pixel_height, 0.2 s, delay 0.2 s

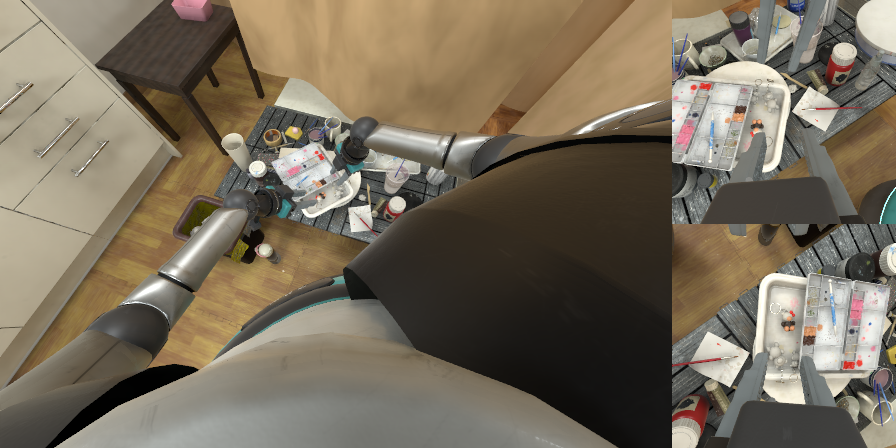R 3 607 397, -27 95 13, -50 -26 83, 32. L -86 591 312, 49 73 47, 69 0 -72, 35. Head -27 69. Camera 889, 0 93 36, 100 0 0

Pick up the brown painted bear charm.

R336183240500500500500 L308203256500500500500
